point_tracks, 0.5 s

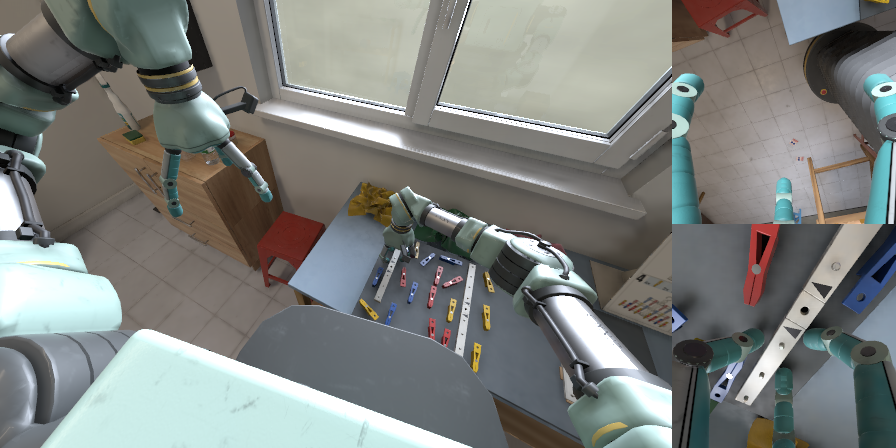R 197 107 764, 6 67 74, -88 -32 35, 41, tips 0 -29 146, 24 15 147, -25 14 146. L -199 -67 397, 0 65 76, 96 21 -18, 142, tips 0 82 147, 71 -41 147, -71 -41 147. Base. Camera 678, 0 -64 -76
0: (398.2, 232.1, 0.675)
1: (401.6, 257.7, 0.754)
2: (384.2, 251.2, 0.775)
3: (0.000, -0.029, 0.146)
4: (0.024, 0.015, 0.147)
5: (-0.025, 0.014, 0.146)
10: (188.9, 116.6, 0.305)
11: (264.0, 193.7, 0.382)
12: (184.4, 177.0, 0.411)
13: (0.000, 0.082, 0.147)
14: (0.071, -0.041, 0.147)
15: (-0.071, -0.041, 0.147)
base: (0.000, 0.000, 0.000)

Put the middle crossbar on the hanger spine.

0: (398.5, 232.2, 0.675)
1: (400.3, 257.2, 0.756)
2: (386.1, 251.9, 0.773)
3: (0.000, -0.023, 0.149)
4: (0.021, 0.012, 0.148)
5: (-0.020, 0.011, 0.147)
10: (188.9, 116.7, 0.305)
11: (264.0, 193.7, 0.382)
12: (184.3, 176.9, 0.411)
